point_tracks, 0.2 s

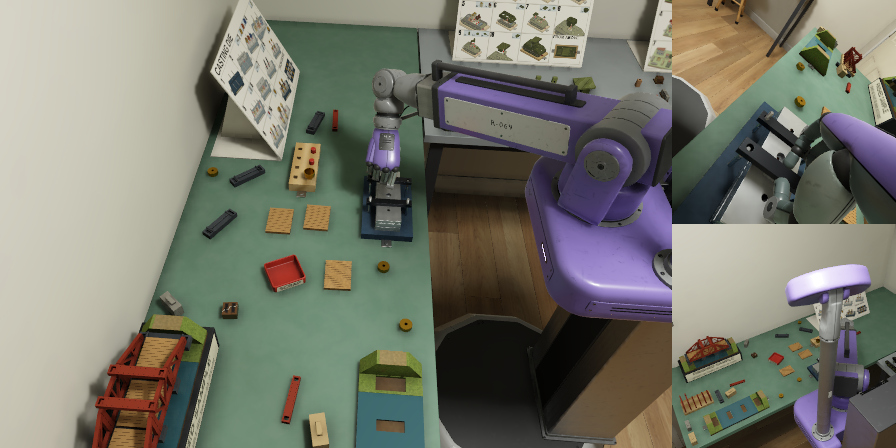R 125 -102 1306, -2 61 79, -9 79 -61, 0, tips 18 34 104, 19 61 104, 7 33 74, -8 29 67, -17 31 59. Base. Camera 975, 2 -66 -75
0: (391.8, 144.7, 1.212)
1: (386.8, 177.8, 1.312)
2: (386.5, 184.0, 1.300)
3: (0.018, 0.034, 0.104)
4: (0.019, 0.061, 0.104)
5: (0.007, 0.033, 0.074)
6: (-0.008, 0.029, 0.067)
7: (-0.017, 0.031, 0.059)
base: (0.000, 0.000, 0.000)

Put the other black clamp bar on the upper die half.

0: (391.4, 146.9, 1.216)
1: (386.4, 179.8, 1.317)
2: (386.2, 185.9, 1.305)
3: (0.018, 0.036, 0.102)
4: (0.019, 0.056, 0.102)
6: (-0.008, 0.029, 0.065)
7: (-0.016, 0.030, 0.060)
